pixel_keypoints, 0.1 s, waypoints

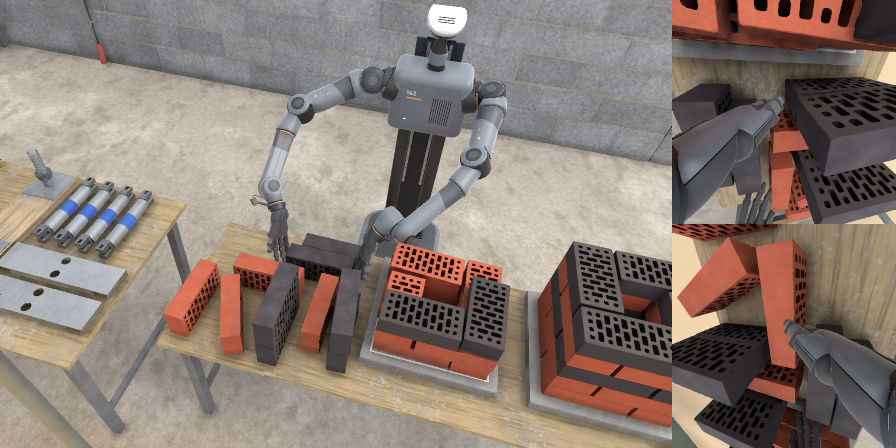R -168 77 1646, 52 70 -50, -23 67 70, 28, tips 58 103 74, 33 143 96, 6 153 101, -24 158 75. L 33 141 1610, -89 41 -20, -12 -63 -76, 28, tips 58 -103 74, 33 -143 97, 6 -153 101, -24 -158 75. Base. Camera 1455, 5 -69 -72

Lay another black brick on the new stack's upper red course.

R441498497458523490456540495t500500500i500498502m500501500r504468539 L534533503504548494504561500t500500500i500501500r504532538 B500500500
